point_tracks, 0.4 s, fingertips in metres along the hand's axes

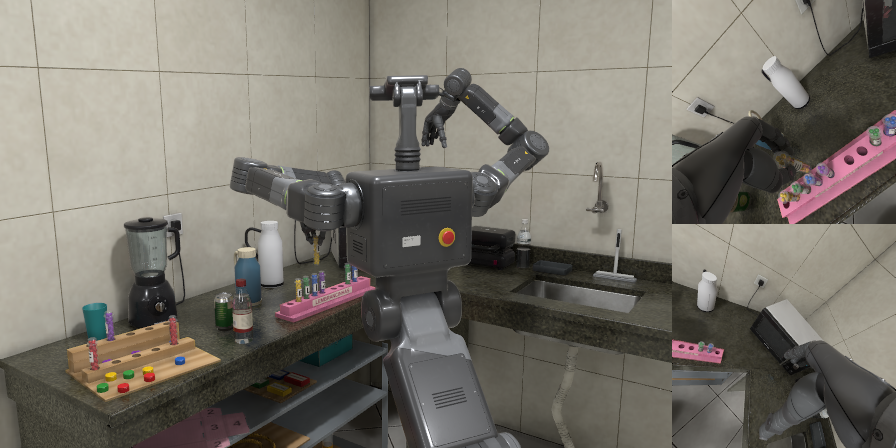R 325 -266 2053, 2 98 19, -40 -17 90, 96, tips 15 -12 123, 21 106 124, 4 106 125, -13 107 122, -28 104 102. L -64 55 2050, 1 98 19, 70 13 -70, 13, tips 15 -31 124, 24 -59 125, 7 -61 125, -10 -42 56, -22 -42 51. Base. Camera 681, -1 -98 -19
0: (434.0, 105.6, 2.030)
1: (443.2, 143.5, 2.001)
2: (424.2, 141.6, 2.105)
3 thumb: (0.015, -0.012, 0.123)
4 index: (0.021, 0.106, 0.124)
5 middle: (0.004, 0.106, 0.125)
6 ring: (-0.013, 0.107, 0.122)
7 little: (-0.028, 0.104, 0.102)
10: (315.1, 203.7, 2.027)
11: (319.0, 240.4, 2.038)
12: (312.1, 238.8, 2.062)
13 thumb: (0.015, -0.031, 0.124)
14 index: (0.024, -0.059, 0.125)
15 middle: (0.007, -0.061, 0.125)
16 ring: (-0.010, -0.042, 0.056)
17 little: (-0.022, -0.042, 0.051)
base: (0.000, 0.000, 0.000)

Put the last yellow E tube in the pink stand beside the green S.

0: (433.9, 105.4, 2.030)
1: (443.2, 143.4, 2.000)
2: (424.1, 141.5, 2.105)
10: (336.2, 215.2, 2.105)
11: (338.0, 250.2, 2.120)
12: (335.1, 249.0, 2.137)
13 thumb: (0.016, -0.043, 0.121)
14 index: (0.023, -0.054, 0.123)
15 middle: (0.006, -0.054, 0.122)
17 little: (-0.021, -0.042, 0.051)
